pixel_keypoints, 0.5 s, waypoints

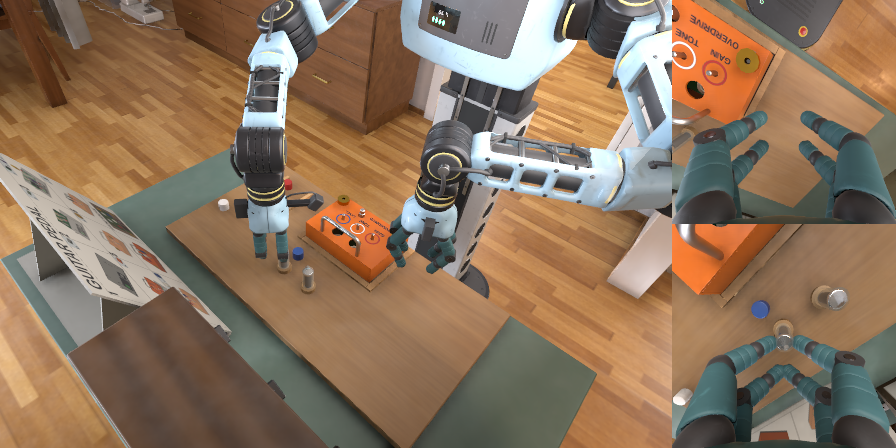R -115 48 778, -3 71 71, 12 70 -70, 14, tips 18 -14 130, 19 16 130, -19 4 131, -19 -6 130. L 142 55 741, -5 69 72, 97 19 -12, 34, tips 19 25 131, 19 -25 131, -19 -25 131, -19 25 131. Base. Camera 665, 5 -71 -71

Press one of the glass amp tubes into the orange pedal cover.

R428412424434489427435502438t500518492i500472485m500472480r500527482 L594471500594551500566541500t500500500i500500500m500500500r500500500 B500500500
